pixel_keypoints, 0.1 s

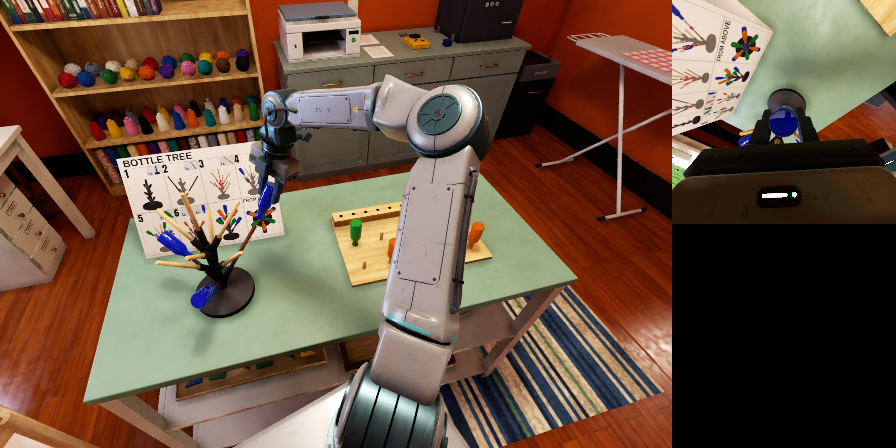R -165 -73 808, -27 72 64, 78 55 -29, 33. Base. Head -28 46. Camera 789, -1 -70 -71

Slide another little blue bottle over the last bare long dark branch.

R435402506423456506436470508 B500500500
